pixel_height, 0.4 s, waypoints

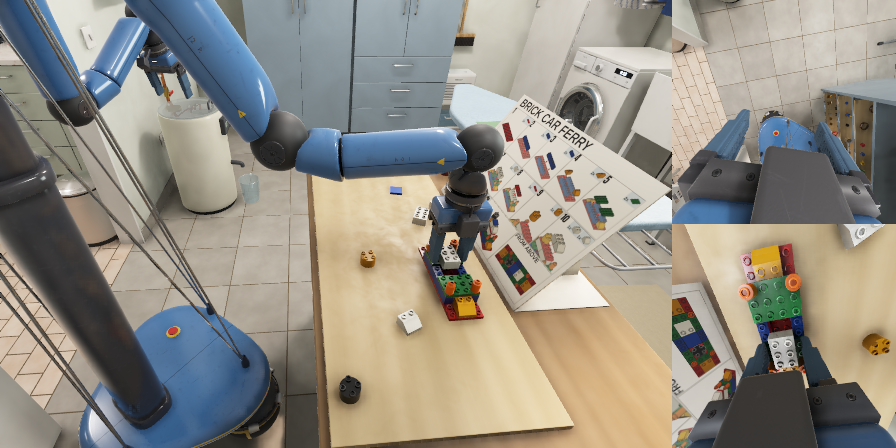R 229 469 520, 0 100 0, -99 0 -10, 47. L -505 372 1153, 8 98 20, 96 -2 -27, 94. Base. Camera 531, 1 61 79, 100 -2 0

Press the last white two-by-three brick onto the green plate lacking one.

R448239086500504501500 L173091160 B500500500
